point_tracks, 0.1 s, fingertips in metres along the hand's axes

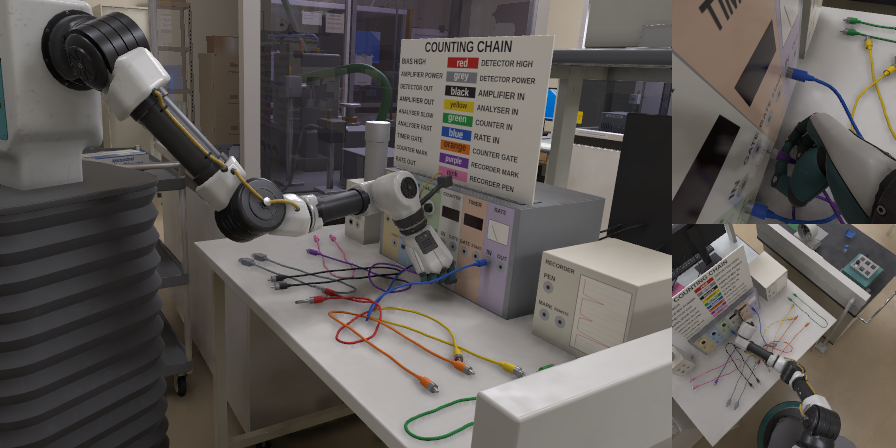R 224 110 1218, 23 60 77, 45 63 -63, 2, tips 19 33 107, 18 57 109, 6 45 62, -11 43 56, -22 42 51. Base. Camera 1266, 3 -96 -27
0: (434.5, 242.4, 1.126)
1: (437.1, 271.0, 1.225)
2: (443.0, 278.2, 1.211)
3 thumb: (0.019, 0.033, 0.107)
4 index: (0.018, 0.057, 0.109)
5 middle: (0.006, 0.045, 0.062)
6 ring: (-0.011, 0.043, 0.056)
7 little: (-0.022, 0.042, 0.051)
base: (0.000, 0.000, 0.000)

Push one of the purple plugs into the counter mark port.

0: (435.6, 241.9, 1.128)
1: (438.4, 270.9, 1.226)
2: (443.7, 277.4, 1.213)
3 thumb: (0.019, 0.040, 0.104)
4 index: (0.020, 0.049, 0.105)
6 ring: (-0.011, 0.043, 0.055)
7 little: (-0.021, 0.041, 0.052)
